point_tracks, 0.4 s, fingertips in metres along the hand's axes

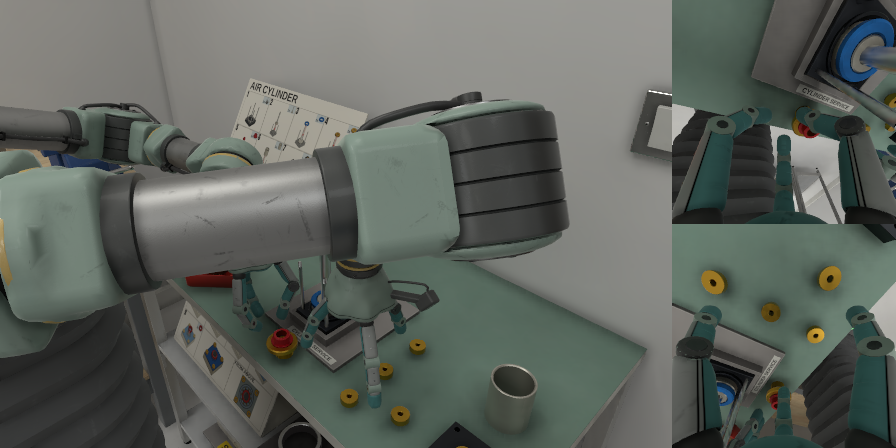R 34 183 701, 3 87 50, -76 34 -55, 142, tips 0 -82 147, 71 41 147, -71 41 147. L -113 143 784, 15 93 34, 98 -18 4, 34, tips 0 25 147, 21 -12 147, -22 -13 147. Base. Camera 566, -3 -86 -50
0: (358.6, 283.5, 0.642)
1: (398.5, 325.5, 0.746)
2: (314.6, 380.8, 0.657)
3 thumb: (0.000, -0.082, 0.147)
4 index: (0.071, 0.041, 0.147)
5 middle: (-0.071, 0.041, 0.147)
10: (247.8, 244.2, 0.743)
11: (280.6, 309.8, 0.785)
12: (247.3, 316.2, 0.783)
13 thumb: (0.000, 0.025, 0.147)
14 index: (0.021, -0.012, 0.147)
15 middle: (-0.022, -0.013, 0.147)
base: (0.000, 0.000, 0.000)

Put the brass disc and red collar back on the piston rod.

0: (357.5, 285.2, 0.644)
1: (397.6, 326.2, 0.748)
2: (313.9, 382.0, 0.660)
10: (248.0, 246.2, 0.746)
11: (280.7, 311.5, 0.788)
12: (247.4, 317.8, 0.786)
14 index: (0.022, -0.012, 0.147)
